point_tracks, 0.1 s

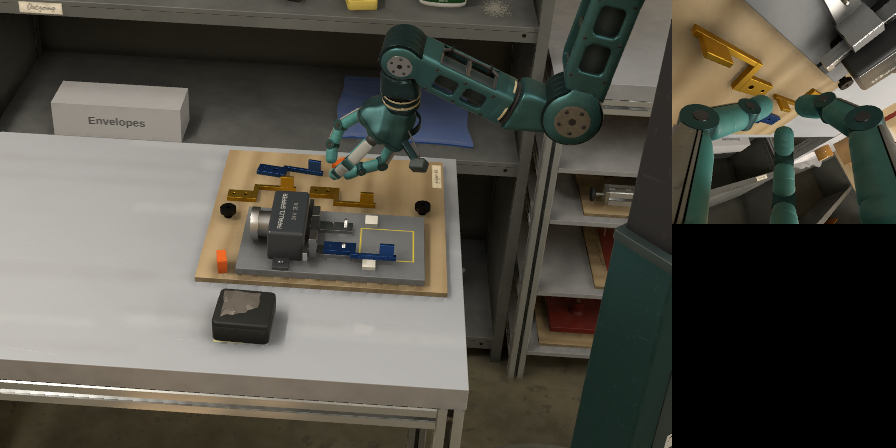R 7 -93 1811, -64 59 50, -76 -36 -54, 24, tips 0 -20 152, 17 10 152, -18 10 152. Base. Camera 1925, 3 -83 -56
0: (388.4, 118.5, 1.750)
1: (349.7, 170.8, 1.822)
2: (329.2, 160.2, 1.799)
3: (0.000, -0.020, 0.152)
4: (0.017, 0.010, 0.152)
5: (-0.018, 0.010, 0.152)
base: (0.000, 0.000, 0.000)

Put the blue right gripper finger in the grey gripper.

0: (367.7, 102.3, 1.768)
1: (339.9, 155.0, 1.851)
2: (320.2, 154.6, 1.821)
4: (0.017, 0.010, 0.153)
5: (-0.018, 0.011, 0.152)
